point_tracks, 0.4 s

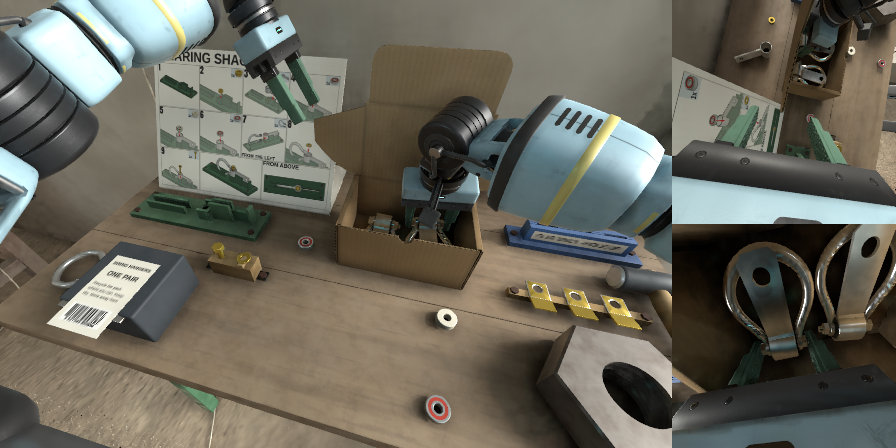R 174 -4 540, 10 54 84, -98 -9 18, 58. L -53 -198 476, 47 71 53, -25 68 -69, 69. Base. Head 14 44. Camera 1213, 0 -72 -70
0: (439.5, 178.3, 0.439)
1: (448.1, 222.5, 0.533)
2: (405.8, 218.9, 0.547)
10: (260.3, 27.9, 0.413)
11: (294.3, 115.7, 0.445)
12: (311.6, 95.1, 0.507)
base: (0.000, 0.000, 0.000)
head: (0.246, 0.769)

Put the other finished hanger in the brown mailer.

0: (436.3, 186.9, 0.452)
1: (442.8, 229.8, 0.545)
2: (406.6, 226.6, 0.557)
10: (260.3, 27.8, 0.413)
11: (294.2, 115.7, 0.445)
12: (311.6, 95.0, 0.507)
head: (0.244, 0.769)
